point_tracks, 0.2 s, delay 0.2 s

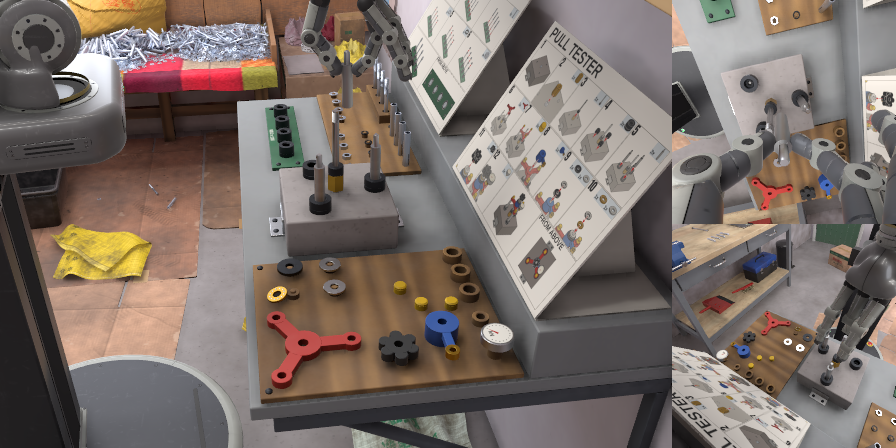R 19 -261 1178, 6 84 54, 99 3 -15, 12, tips 0 -20 176, 30 94 176, 0 16 178, -30 95 176. Camera 716, 0 -84 -55
0: (342.3, -13.4, 1.113)
1: (336.6, 62.0, 1.180)
2: (356.4, 61.8, 1.175)
3: (0.000, -0.020, 0.176)
4: (0.030, 0.094, 0.176)
5: (0.000, 0.016, 0.178)
6: (-0.030, 0.095, 0.176)

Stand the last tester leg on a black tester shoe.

0: (305.9, -21.1, 1.138)
1: (305.4, 53.4, 1.204)
2: (317.4, 52.1, 1.206)
3: (0.000, -0.011, 0.172)
5: (0.000, 0.002, 0.172)
